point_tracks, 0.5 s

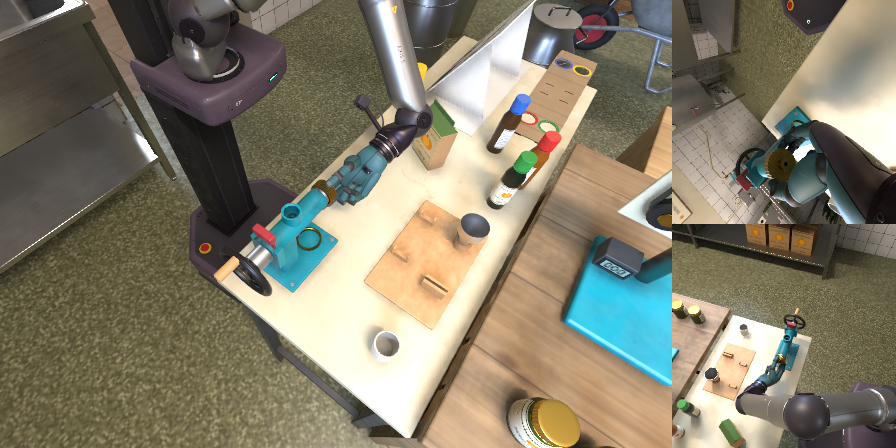R -19 -62 656, -59 51 -63, -39 50 77, 42, tips 16 19 124, 24 75 125, 6 76 125, -10 40 63, -21 39 57. Base. Camera 649, 4 -53 -85
0: (359.2, 165.3, 0.731)
1: (331.1, 180.9, 0.632)
2: (319.2, 199.4, 0.680)
3: (0.016, 0.019, 0.124)
4: (0.024, 0.075, 0.125)
5: (0.006, 0.076, 0.125)
6: (-0.010, 0.040, 0.063)
7: (-0.021, 0.039, 0.057)
base: (0.000, 0.000, 0.000)

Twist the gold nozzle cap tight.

0: (370.4, 164.6, 0.707)
1: (320.0, 179.5, 0.651)
2: (331.0, 201.3, 0.660)
3: (0.017, 0.049, 0.115)
4: (0.022, 0.060, 0.122)
5: (0.006, 0.061, 0.121)
6: (-0.010, 0.040, 0.059)
7: (-0.021, 0.039, 0.053)
